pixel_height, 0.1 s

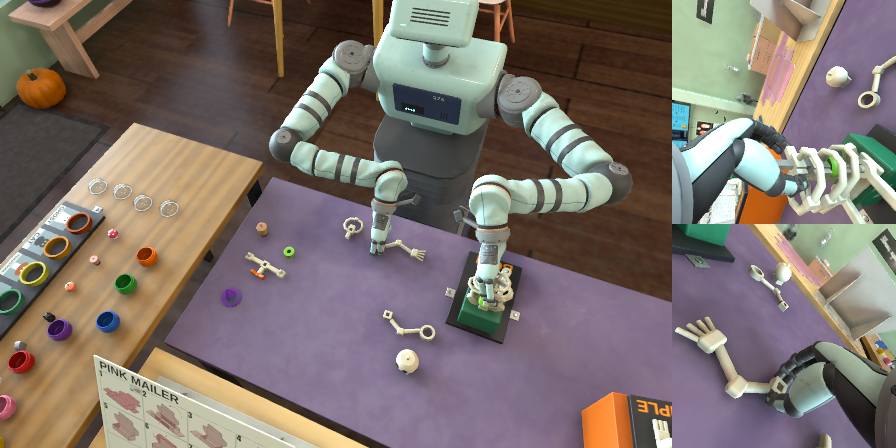R 49 1085 662, 0 100 0, -38 0 -92, 17, tips 13 24 104, 18 53 105, 4 55 105. L 274 913 445, 35 92 -19, 35 6 93, 42, tips 14 -14 105, 19 -66 106, 3 -71 105. Base. Camera 1098, -6 82 56, 100 7 0

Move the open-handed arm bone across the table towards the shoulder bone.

R380246013500500500499t500501500i500498500m500501500 L491289176500500500485t501493500i499508499m500500500 B500500500
